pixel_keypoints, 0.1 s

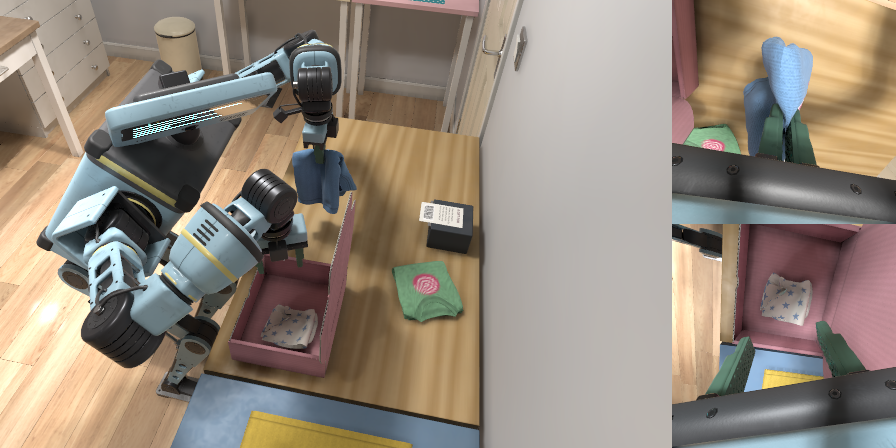R -111 78 1014, 0 60 80, 98 -16 12, 66. L -38 -164 1244, 3 63 77, 19 -76 62, 5. Base. Camera 1813, 4 -70 -71

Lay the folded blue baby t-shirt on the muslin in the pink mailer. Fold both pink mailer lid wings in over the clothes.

R438504500 L481340500485392502483406498 B500500500
